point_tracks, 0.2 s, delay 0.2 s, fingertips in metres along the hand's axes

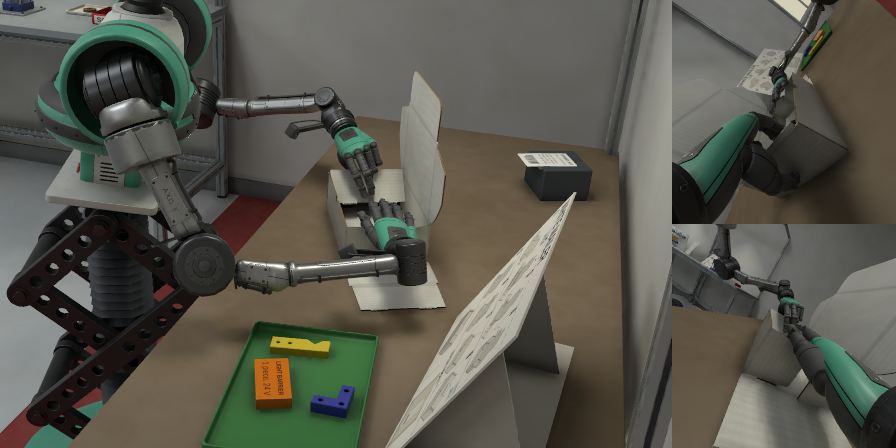R 73 58 1559, -19 46 87, 3 -88 48, 28, tips 51 105 75, 27 143 97, 5 153 102, -18 145 98, -40 122 86. L 59 -71 1735, 36 93 10, -14 -5 99, 50, tips 15 -15 124, 24 -82 126, 6 -77 125, -11 -43 58, -22 -40 57. Base. Camera 748, 4 -90 -44
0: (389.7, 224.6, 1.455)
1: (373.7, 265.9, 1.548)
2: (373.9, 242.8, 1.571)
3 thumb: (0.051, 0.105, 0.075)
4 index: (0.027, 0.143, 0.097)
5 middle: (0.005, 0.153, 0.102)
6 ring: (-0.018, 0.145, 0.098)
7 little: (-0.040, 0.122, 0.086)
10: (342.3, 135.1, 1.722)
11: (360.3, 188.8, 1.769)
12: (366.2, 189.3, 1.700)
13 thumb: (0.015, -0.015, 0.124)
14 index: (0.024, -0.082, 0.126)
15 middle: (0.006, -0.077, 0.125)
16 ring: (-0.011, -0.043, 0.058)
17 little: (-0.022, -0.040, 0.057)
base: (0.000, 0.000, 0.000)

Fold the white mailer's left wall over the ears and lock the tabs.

0: (389.6, 231.4, 1.462)
1: (372.6, 272.9, 1.553)
2: (373.1, 248.0, 1.578)
3 thumb: (0.056, 0.101, 0.078)
4 index: (0.027, 0.144, 0.096)
6 ring: (-0.017, 0.144, 0.098)
7 little: (-0.040, 0.122, 0.087)
10: (342.4, 144.3, 1.723)
11: (359.2, 197.4, 1.768)
12: (363.5, 199.6, 1.716)
13 thumb: (0.015, -0.022, 0.124)
14 index: (0.024, -0.081, 0.126)
15 middle: (0.006, -0.074, 0.125)
16 ring: (-0.010, -0.041, 0.062)
17 little: (-0.021, -0.039, 0.057)
